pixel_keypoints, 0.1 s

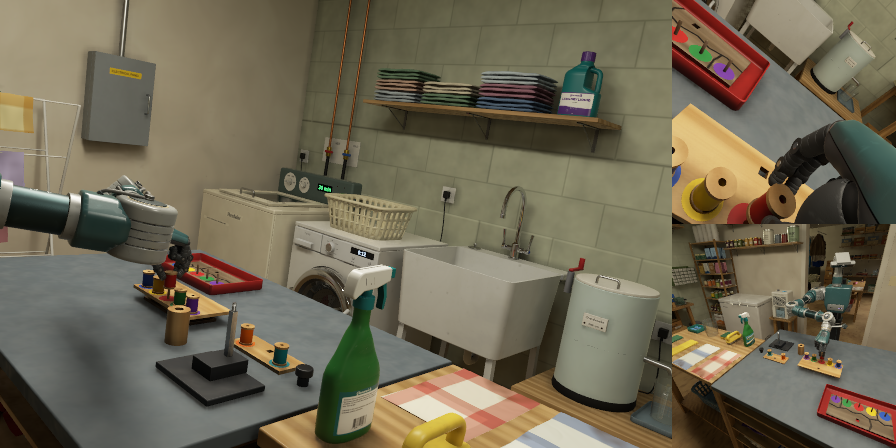R -383 112 1316, -2 96 26, 71 -17 68, 22, tips 14 27 124, 24 64 125, 6 65 126, -10 43 56, -22 42 50. Base. Camera 454, 15 -98 -15

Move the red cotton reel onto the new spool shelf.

R332500500329577504340573497t501509498i499496499m500495499r500500500l500500500 B500500500
